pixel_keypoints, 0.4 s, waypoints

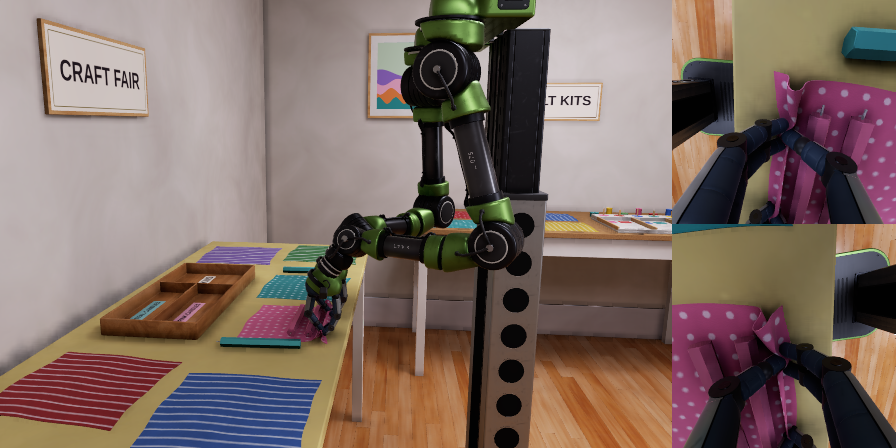R -14 237 1523, 0 98 18, 99 3 -12, 0, tips 0 -6 144, 12 4 146, -12 4 146. L -31 261 1391, -1 98 18, -100 -2 8, 0, tips 0 6 145, 12 -4 147, -12 -4 147. Base. Camera 1326, 1 -98 -18

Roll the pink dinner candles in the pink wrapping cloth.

R492560500489622500497623500t500528482i500477487m500477487 L486582500483650499491651499t500470481i500522487m500522487 B500500500
